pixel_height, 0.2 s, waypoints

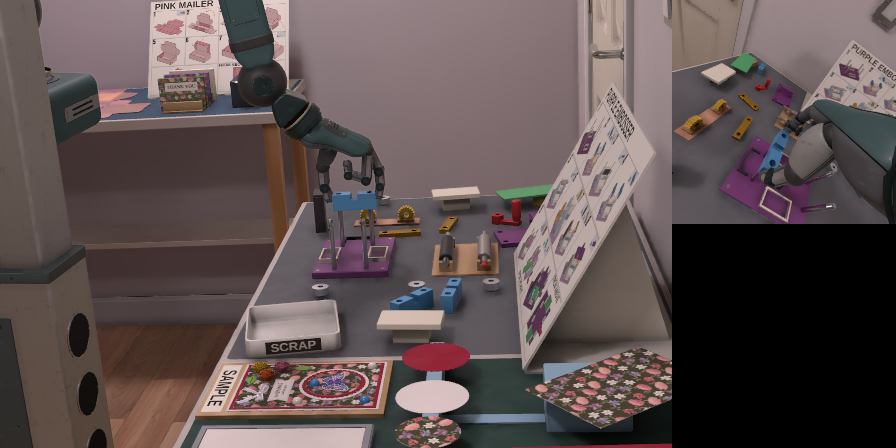R -8 490 1725, 6 98 19, 99 -3 -13, 44, tips 15 7 124, 15 86 125, 6 45 63. Base. Camera 591, -2 30 95, 100 8 0

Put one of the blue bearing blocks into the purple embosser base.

R354201087500500500485t502526497i502476498m500500500 B500500500
